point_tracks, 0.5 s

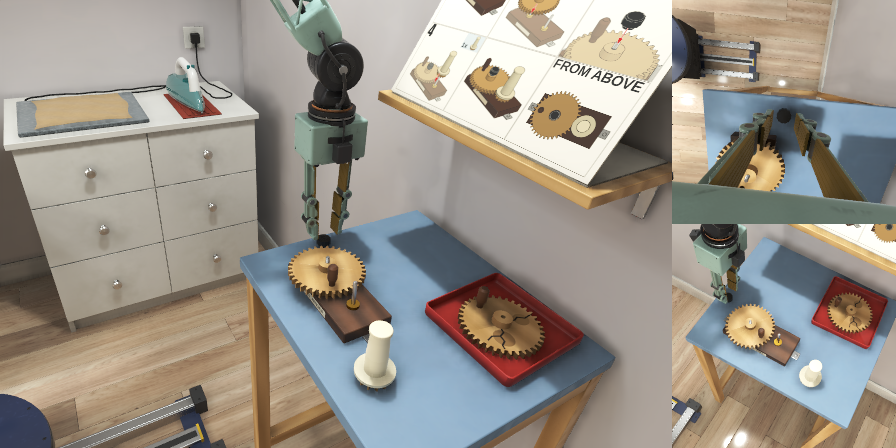R -24 0 1006, -6 85 53, 88 -20 43, 44. Camera 594, 6 -84 -53
0: (327.0, 172.7, 0.943)
1: (310.6, 226.0, 0.993)
2: (337.0, 220.0, 1.020)

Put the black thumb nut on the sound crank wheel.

0: (326.1, 182.9, 0.955)
1: (311.2, 235.2, 1.005)
2: (334.8, 228.6, 1.033)
